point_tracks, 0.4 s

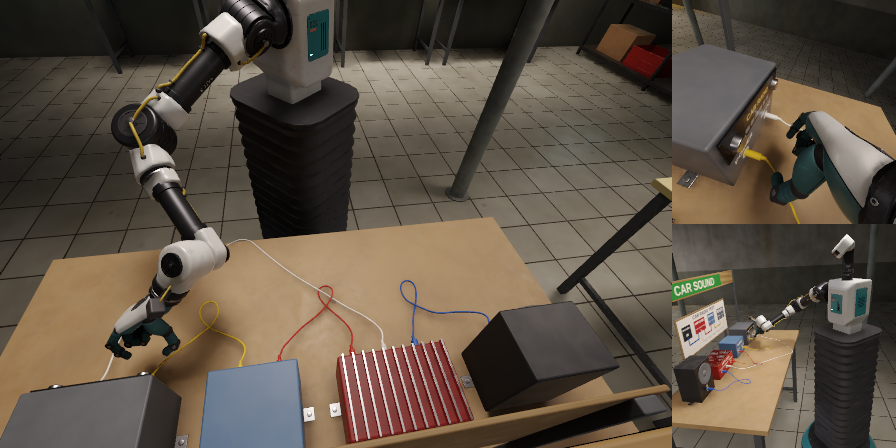R -372 261 615, 1 93 37, -99 5 -10, 37, tips 14 11 113, 15 83 114, 7 44 73, -10 41 62, -22 40 57. Base. Camera 716, 3 -67 -74
0: (131.2, 304.4, 0.570)
1: (161.9, 353.5, 0.618)
2: (131.3, 356.3, 0.612)
3: (0.014, 0.011, 0.113)
4: (0.015, 0.083, 0.114)
5: (0.007, 0.044, 0.073)
6: (-0.010, 0.041, 0.062)
7: (-0.022, 0.040, 0.057)
base: (0.000, 0.000, 0.000)

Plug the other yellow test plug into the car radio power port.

0: (131.3, 303.1, 0.572)
1: (162.4, 351.8, 0.620)
2: (131.7, 354.7, 0.614)
3: (0.015, 0.010, 0.114)
6: (-0.010, 0.041, 0.065)
7: (-0.022, 0.040, 0.058)
